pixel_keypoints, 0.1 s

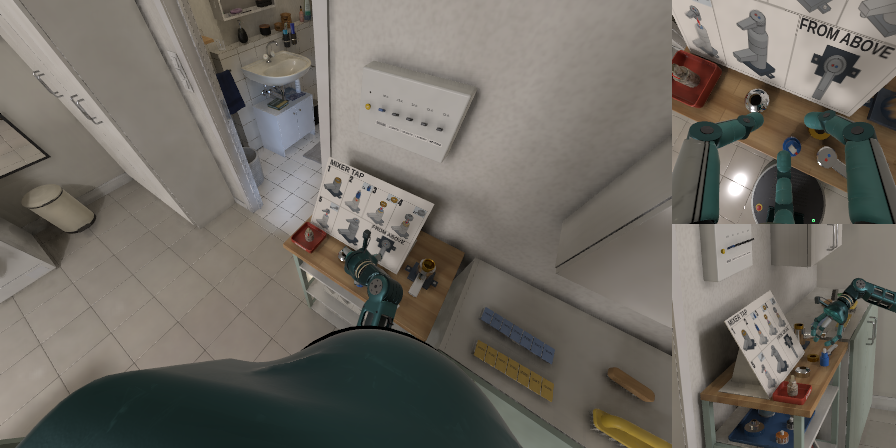R 82 126 792, 9 7 99, 75 65 -11, 56, tips 0 -36 152, 31 18 152, -32 18 153. Base. Camera 1712, 0 -60 -80

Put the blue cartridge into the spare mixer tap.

R525559501517549500531565500t500509498i489493497m512493497 B500500500
